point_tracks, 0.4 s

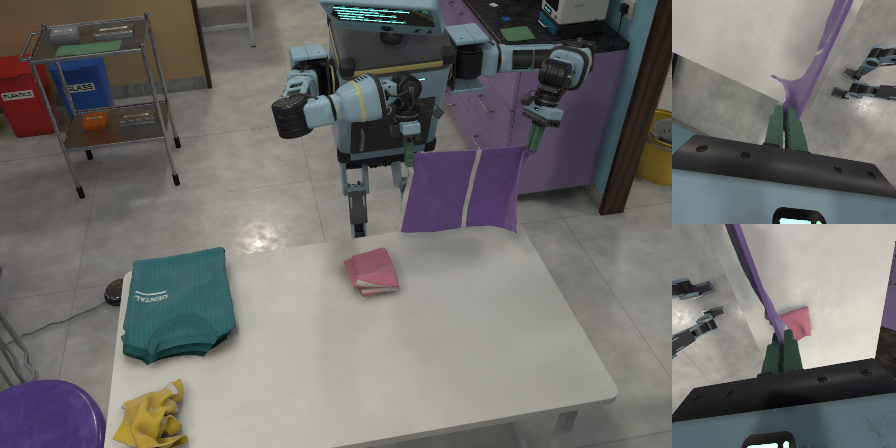R 202 -172 1805, 9 91 40, 12 39 -91, 3. L 554 -220 1842, -18 90 39, -34 -43 83, 5. Base. Camera 2172, -5 -76 -65
0: (406.1, 118.4, 1.757)
1: (407.0, 159.5, 1.816)
2: (408.9, 162.0, 1.794)
10: (544.1, 103.9, 1.795)
11: (528.4, 143.8, 1.853)
12: (533.7, 146.7, 1.832)
base: (0.000, 0.000, 0.000)

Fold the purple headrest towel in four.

0: (405.1, 120.9, 1.771)
1: (406.0, 161.1, 1.833)
2: (407.9, 163.8, 1.811)
10: (549.9, 108.1, 1.814)
11: (527.0, 145.1, 1.869)
12: (533.2, 149.0, 1.849)
